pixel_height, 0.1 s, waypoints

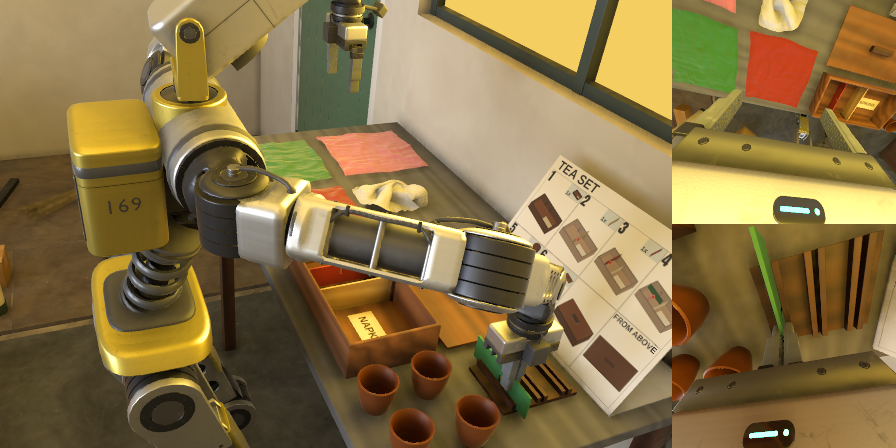R 341 760 743, 0 100 0, 93 0 36, 3. L 43 451 1295, 0 100 0, 37 0 -93, 110. Base. Camera 803, 4 53 84, 100 -7 0

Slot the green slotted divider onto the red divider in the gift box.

R509380043501501500497 L341076352 B500500499
